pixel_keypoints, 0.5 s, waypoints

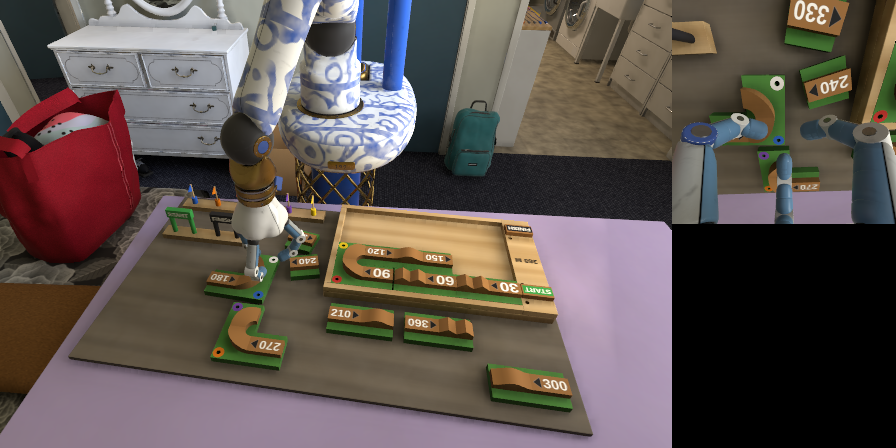R -125 71 733, 0 76 65, 76 42 -50, 40, tips 0 -28 133, 24 14 133, -24 14 133. Base. Camera 594, 0 -76 -65

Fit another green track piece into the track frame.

R408493517406559510427578518t500500500i500500500m500500500 B500500500
